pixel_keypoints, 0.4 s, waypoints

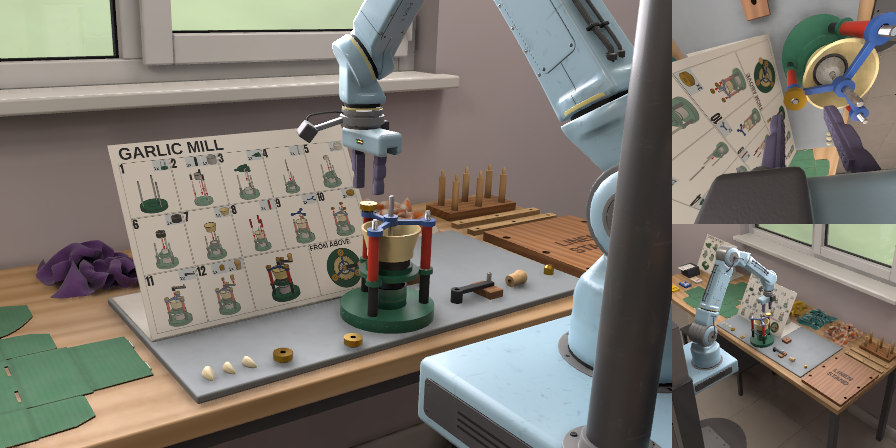R 40 -69 1190, -1 96 29, 56 25 -79, 40. Base. Camera 1252, 1 -96 -29

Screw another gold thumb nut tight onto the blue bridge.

R518328436500444431534452445 B500500500
